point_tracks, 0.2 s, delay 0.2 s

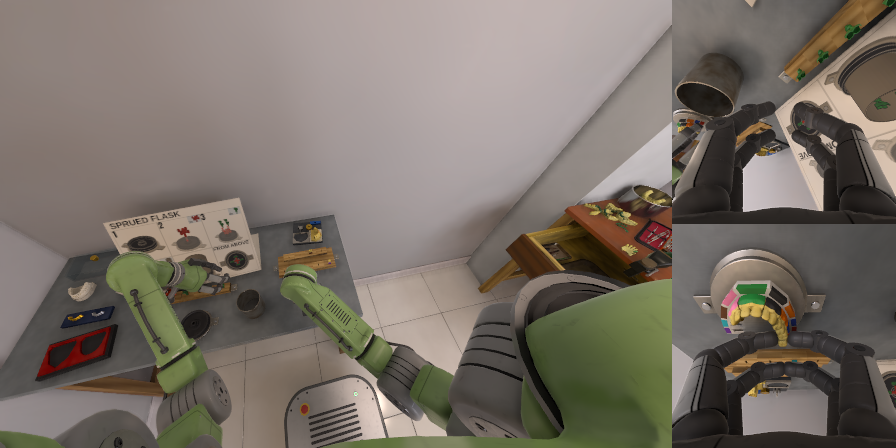R -117 211 787, -11 26 96, -97 18 -16, 7, tips 19 -12 131, 18 11 130, -18 6 129, -18 -6 129. L -376 171 716, 24 27 93, -81 -48 35, 19, tips 18 18 146, 18 -17 146, -18 -18 146, -18 18 146. Base. Camera 781, 0 -64 -77
0: (300.4, 282.7, 0.672)
1: (305.7, 282.2, 0.789)
2: (297.9, 283.9, 0.785)
3: (0.019, -0.012, 0.131)
4: (0.018, 0.011, 0.130)
5: (-0.018, 0.006, 0.129)
6: (-0.018, -0.006, 0.129)
10: (184.9, 274.1, 0.604)
11: (213.5, 272.9, 0.723)
12: (221.2, 279.8, 0.709)
13: (0.018, 0.018, 0.146)
14: (0.018, -0.017, 0.146)
15: (-0.018, -0.018, 0.146)
16: (-0.018, 0.018, 0.146)
base: (0.000, 0.000, 0.000)

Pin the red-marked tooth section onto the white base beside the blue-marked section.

0: (300.7, 284.6, 0.682)
1: (304.9, 284.0, 0.798)
2: (299.3, 285.2, 0.795)
3: (0.019, -0.001, 0.125)
4: (0.018, -0.006, 0.119)
5: (-0.018, -0.008, 0.120)
6: (-0.018, 0.008, 0.120)
10: (184.9, 274.1, 0.604)
11: (213.4, 272.9, 0.723)
12: (221.1, 279.8, 0.709)
14: (0.018, -0.018, 0.146)
